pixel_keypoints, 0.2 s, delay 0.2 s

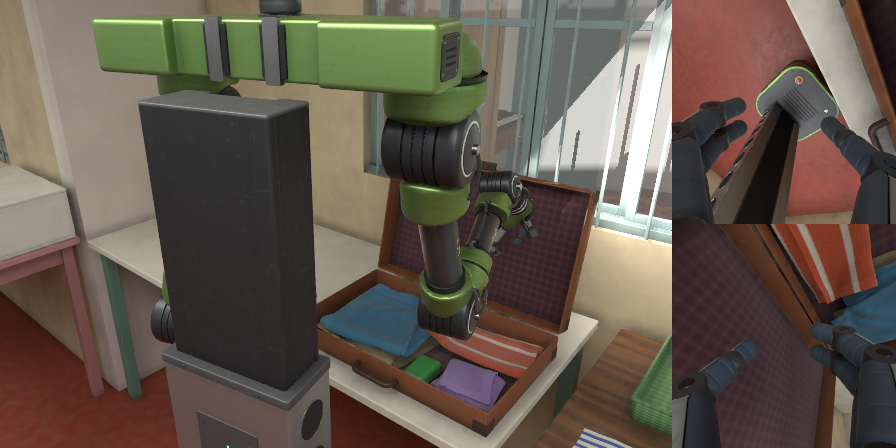R 433 52 1438, 0 69 72, -92 28 -26, 49, tips 0 -33 146, 12 32 146, -12 32 147. L -123 216 1406, -14 95 29, 97 8 22, 69, tips 0 44 145, 12 -43 147, -12 -42 146. Base. Camera 1699, -2 -92 -39

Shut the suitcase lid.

R677440498674489496656500495t500503500i500497500m500497500 L456561501468628501430626500t500500500i500500500m500499500 B500500500
